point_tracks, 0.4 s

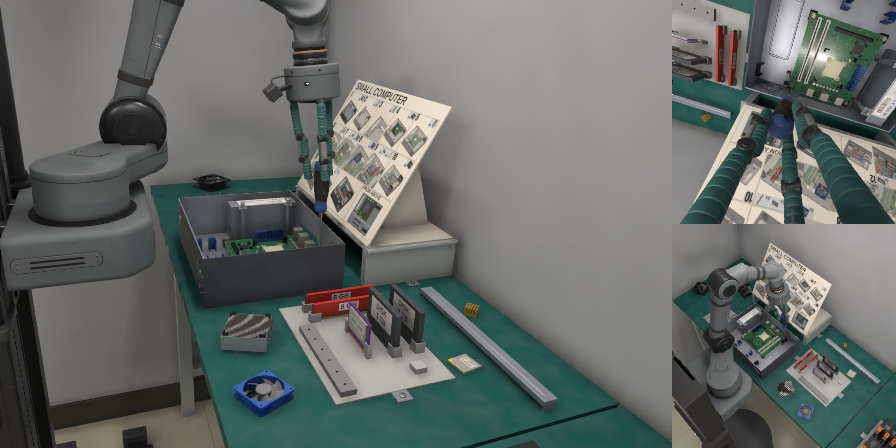R -30 -101 1069, 8 95 31, -98 2 18, 34. Base. Camera 491, 5 -93 -35
0: (313.7, 107.3, 1.032)
1: (332.9, 169.9, 1.064)
2: (305.6, 171.0, 1.074)
base: (0.000, 0.000, 0.000)

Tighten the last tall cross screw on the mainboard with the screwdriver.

0: (321.5, 108.5, 1.041)
1: (322.6, 172.8, 1.062)
2: (318.1, 171.2, 1.079)
